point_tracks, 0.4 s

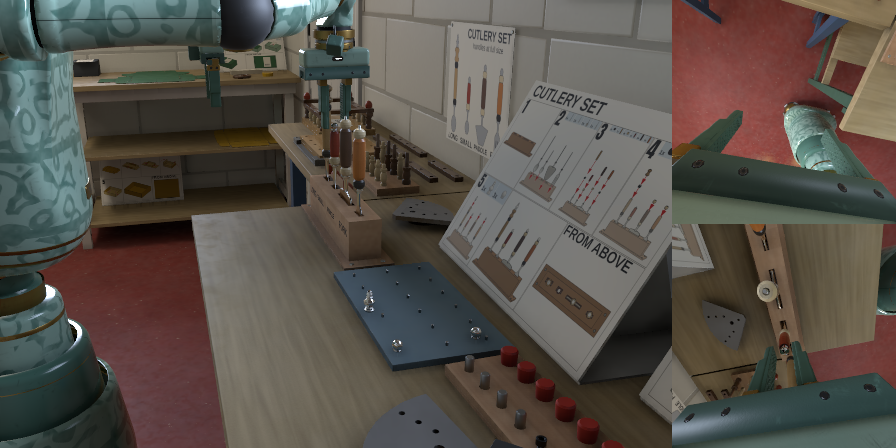R -2 -177 1160, 1 94 33, -97 9 -23, 23. L -258 -268 1421, 1 94 33, 24 32 -92, 110. Base. Camera 402, -1 -94 -33
0: (333.0, 48.0, 1.120)
1: (346.0, 119.1, 1.165)
2: (321.8, 120.5, 1.155)
10: (208.6, 36.9, 1.382)
11: (215.0, 100.5, 1.362)
12: (210.4, 91.6, 1.481)
base: (0.000, 0.000, 0.000)

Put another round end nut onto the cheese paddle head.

0: (332.7, 47.8, 1.121)
1: (339.0, 117.6, 1.179)
2: (328.3, 121.9, 1.142)
10: (208.6, 36.9, 1.382)
11: (215.1, 100.5, 1.362)
12: (210.4, 91.6, 1.481)
